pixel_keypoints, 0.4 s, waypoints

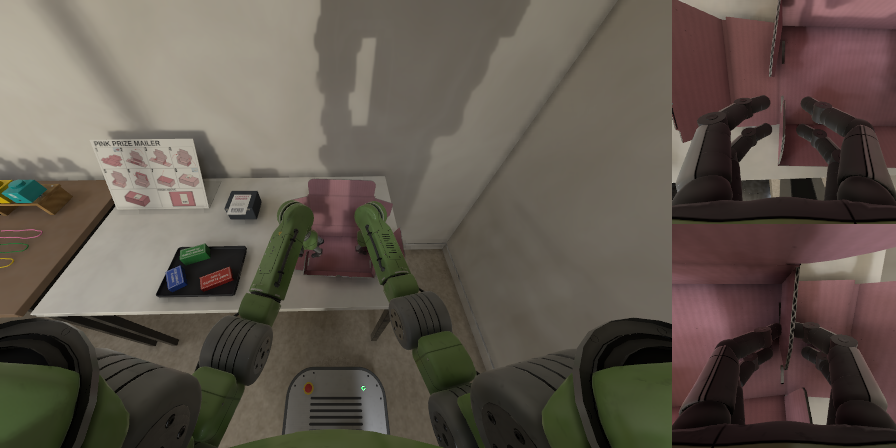R 135 94 883, 13 47 88, 99 -5 -12, 0, tips 15 -8 146, 18 7 140, -18 29 147, -18 -22 146. L -104 94 807, 1 44 90, 100 3 -2, 33, tips 18 26 145, 18 -23 145, -18 -22 145, -18 24 145. Base. Head 0 52. Camera 777, 0 -62 -79

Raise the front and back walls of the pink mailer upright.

R533518510530537508536537507t500507497i500489495m500500500r500499502 L467521516480541514462540514t500504501i500493502m500493502r500507501 B500500500
